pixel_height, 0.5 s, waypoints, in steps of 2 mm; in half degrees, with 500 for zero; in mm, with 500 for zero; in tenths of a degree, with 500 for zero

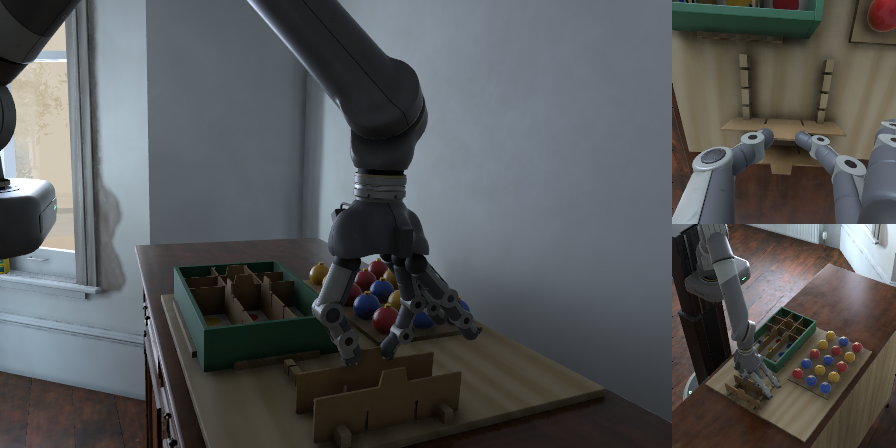R 53 240 561, 0 100 0, 91 0 42, 27, tips 0 -26 176, 30 122 159, 0 25 179, -30 125 157. Base. Camera 1277, 1 17 99, 100 -5 0

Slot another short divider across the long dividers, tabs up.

R370337522500500500483t500509497i500488510m500485495r500486511 B500500500
